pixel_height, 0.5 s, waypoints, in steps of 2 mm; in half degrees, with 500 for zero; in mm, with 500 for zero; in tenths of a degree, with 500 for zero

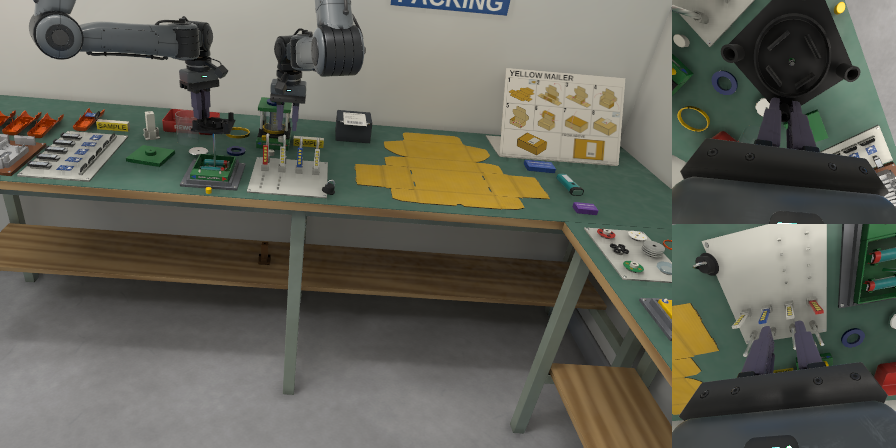R -90 549 1441, 0 100 0, -100 0 0, 30. L -331 537 1450, 3 100 -3, -72 0 -69, 14. Base. Camera 1501, 4 51 86, 100 -9 0

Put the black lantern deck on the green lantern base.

R286124476 L201120470500500500486
